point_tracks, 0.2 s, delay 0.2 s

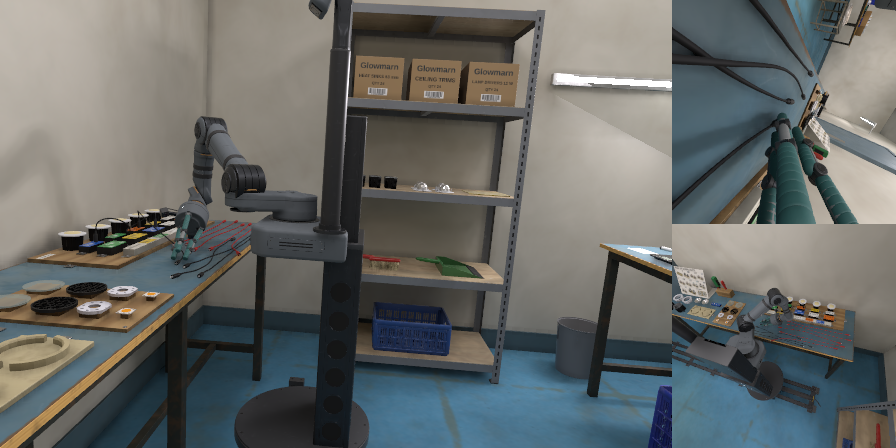R -467 87 1395, 2 63 -78, 90 -34 -26, 24. Base. Camera 1124, 6 -99 -16
0: (187.8, 226.7, 1.489)
1: (172.7, 254.6, 1.401)
2: (184.8, 249.7, 1.390)
base: (0.000, 0.000, 0.000)

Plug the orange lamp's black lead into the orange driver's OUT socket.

0: (187.6, 230.4, 1.491)
1: (172.4, 258.7, 1.404)
2: (184.4, 254.0, 1.392)
